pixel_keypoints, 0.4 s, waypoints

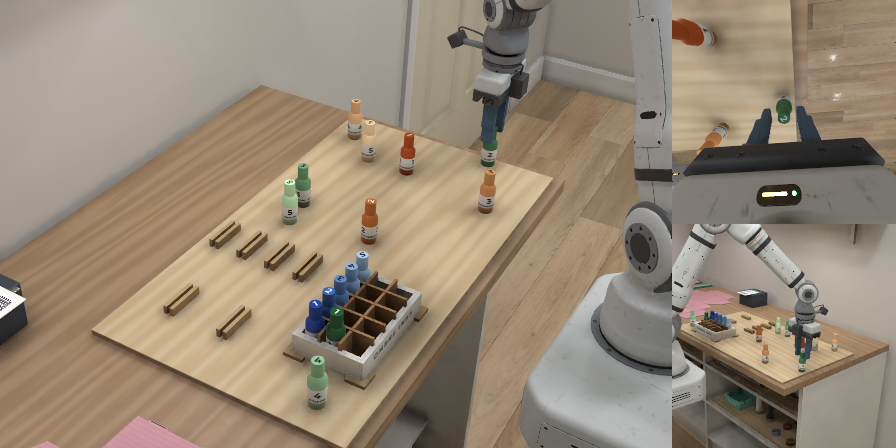R 269 -162 1660, -3 82 57, 51 -48 71, 36. Camera 894, 3 -82 -58

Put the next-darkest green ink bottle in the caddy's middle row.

R663265500652363508657356493
